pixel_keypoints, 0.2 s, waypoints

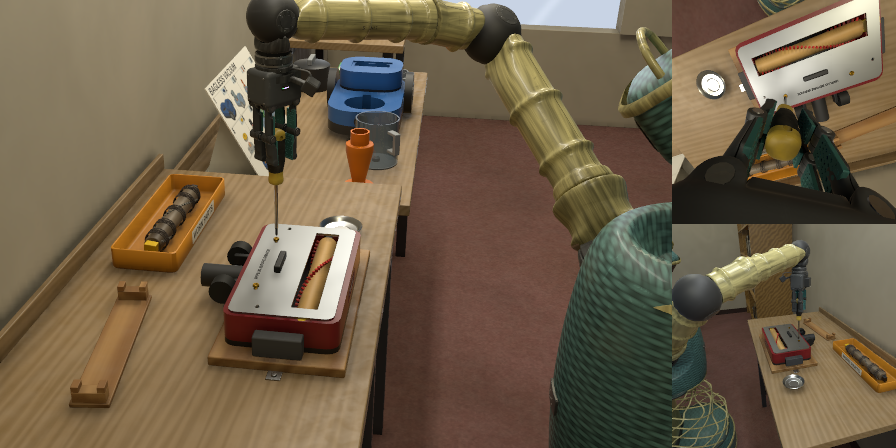R -106 -130 1452, -1 90 44, -69 31 -65, 31. Camera 744, 2 -90 -44

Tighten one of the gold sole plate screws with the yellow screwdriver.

R437288501443382501434394500
